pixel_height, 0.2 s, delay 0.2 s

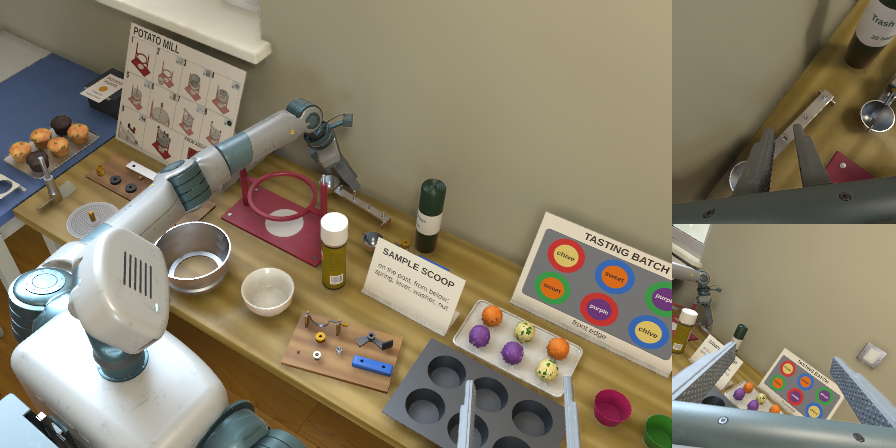R 274 893 522, 20 7 98, 92 -35 -16, 128. L 54 1218 1325, 47 88 9, 19 0 -98, 26. Base. Camera 1317, 1 72 69, 100 -1 0

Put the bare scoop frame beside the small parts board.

R517388424500500500500 L353187070500498499500 B500500500
